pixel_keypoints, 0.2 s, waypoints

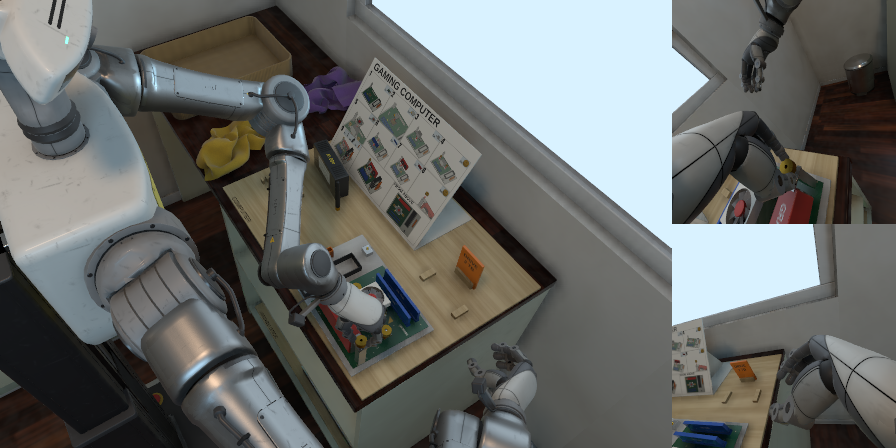R 280 250 1005, -30 -17 94, 92 -30 24, 36, tips 14 24 134, 25 76 135, 6 77 135, -11 78 132. L 51 234 1086, 2 62 79, -97 -19 17, 8, tips 16 -33 133, 17 -67 135, 7 -48 68, -11 -47 60. Base. Camera 1133, 0 -61 -79

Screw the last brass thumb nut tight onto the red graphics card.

R688741500635706500661689499t500500500i500500500r500500500 L525629499518671498528674500t499484495i503517494m500500500r499501500 B500500500
